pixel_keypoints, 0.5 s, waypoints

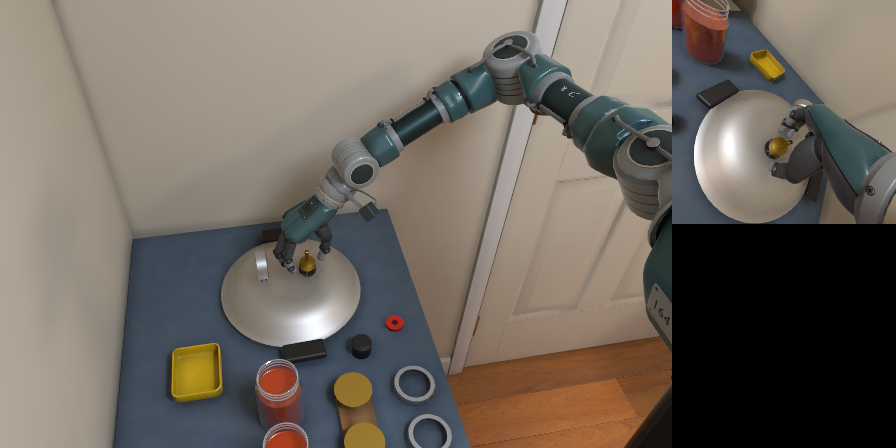R -57 69 1151, -1 71 70, -91 28 -30, 46, tips 15 16 124, 24 78 125, 6 78 125, -10 41 65, -22 40 58. Base. Camera 944, 0 -71 -70

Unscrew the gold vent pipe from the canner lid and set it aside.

R468486500485555489455550511t500500500i500500500m500500500r500499501l501499502 B500500500
